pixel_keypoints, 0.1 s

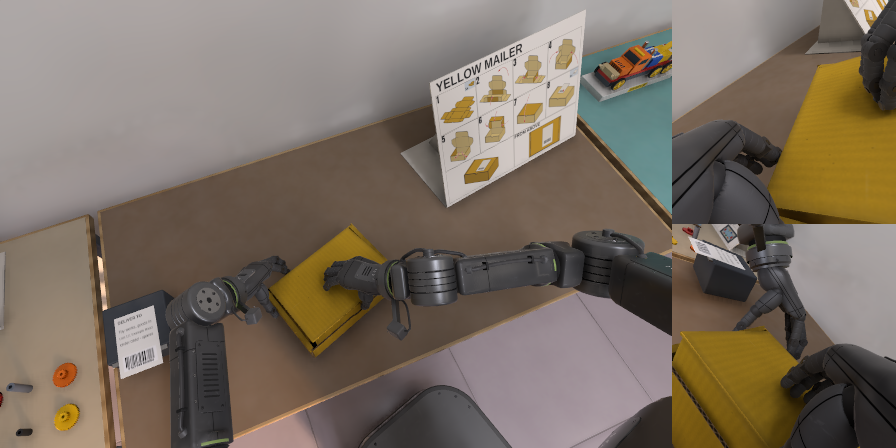R 21 134 707, -16 52 84, -87 -48 13, 64, tips 11 3 106, 18 81 105, 4 79 106, -10 81 102, -23 81 89. L -111 132 758, 44 48 76, -19 87 -45, 80, tips 13 9 103, 18 -78 107, 4 -89 105, -10 -89 102, -23 -87 86. Base. Camera 793, -3 -46 -89

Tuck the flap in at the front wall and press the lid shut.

R528575510536633506494597509t500493499i500504500m499500500r500504500l499504498 L407561500439631502450564498t500500500i500501500m500500500r500500500l500500500 B500500500
